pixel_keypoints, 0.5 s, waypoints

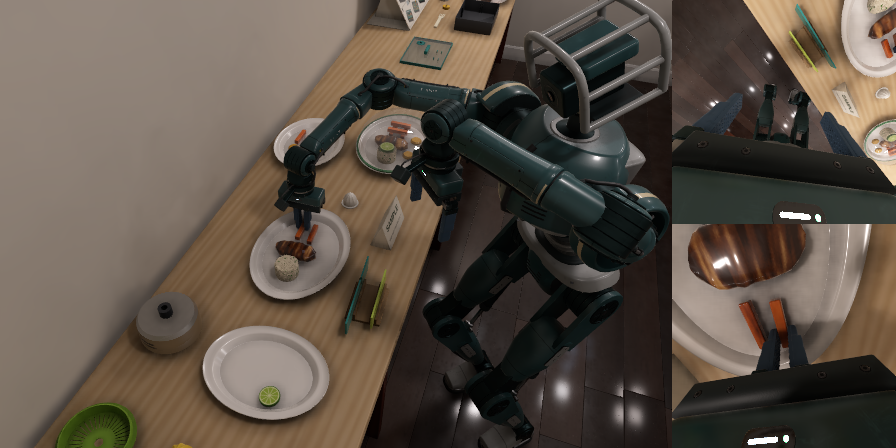R -87 0 1473, 0 72 69, -95 -22 23, 12. L 179 -19 1065, 0 72 69, -33 -65 68, 110. Base. Camera 1039, 0 -72 -69

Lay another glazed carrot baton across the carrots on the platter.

R465444497474499497459494498
